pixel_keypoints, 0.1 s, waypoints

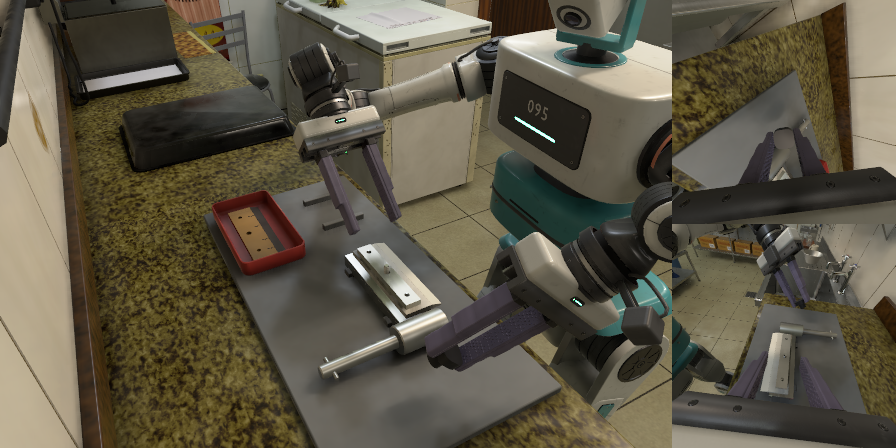R 55 -8 751, 36 92 -18, -90 29 -33, 58. L 130 144 579, -66 57 49, -75 -47 -47, 36. Base. Camera 543, -5 -82 -58

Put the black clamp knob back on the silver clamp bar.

R498356535558443544491475528 L696563481604648502616657473 B500500500
